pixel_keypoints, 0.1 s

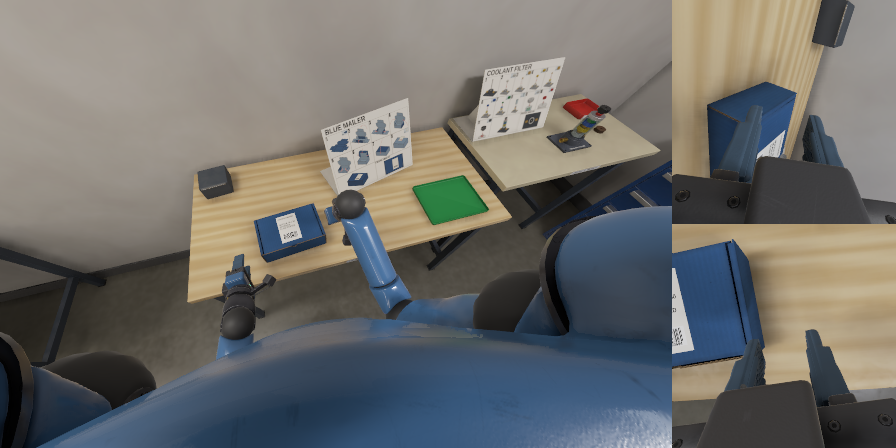R 4 -24 779, -14 11 98, 94 -30 16, 40. L -298 128 713, -30 -49 82, -16 -82 -55, 40. Base. Head -10 60. Camera 826, 0 -50 -87

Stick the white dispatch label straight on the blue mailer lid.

done
